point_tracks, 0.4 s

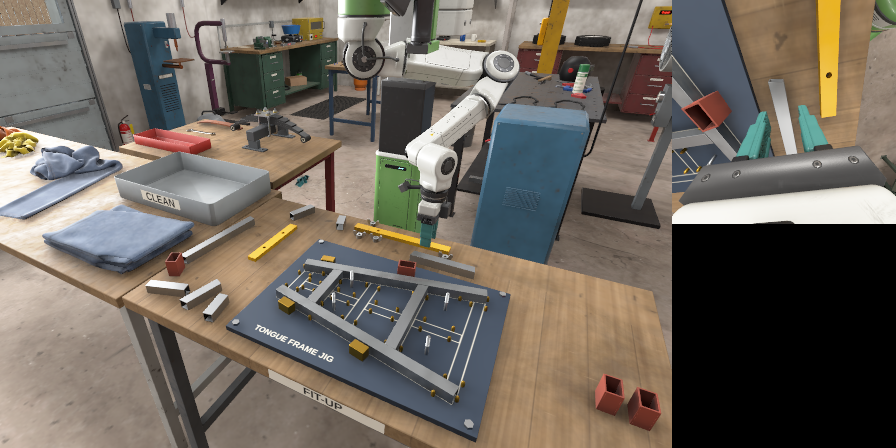R 256 38 1077, 1 87 50, 48 -44 76, 41. Base. Camera 658, -1 -87 -50
0: (432.1, 198.0, 1.017)
1: (423.9, 242.1, 1.054)
2: (430.4, 231.8, 1.100)
base: (0.000, 0.000, 0.000)

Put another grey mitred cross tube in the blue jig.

0: (442.4, 205.5, 1.007)
1: (433.7, 249.8, 1.044)
2: (439.8, 239.1, 1.090)
